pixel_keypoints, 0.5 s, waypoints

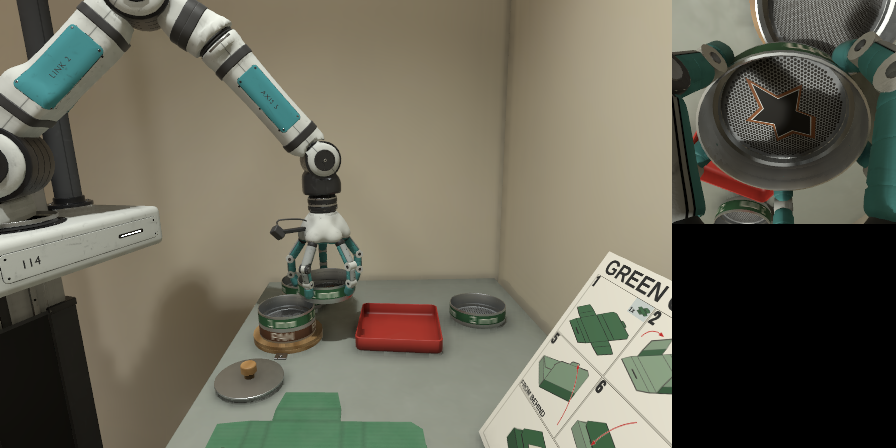R -19 119 843, 5 98 21, 49 -21 85, 114, tips 0 -66 147, 62 -21 147, 38 52 147, -38 51 147, -62 -21 147. Base. Camera 1240, -4 -98 -21

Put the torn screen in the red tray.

R488500500475597508504570493t500510500i480507499m488484499r512484499l520507499 B602535501
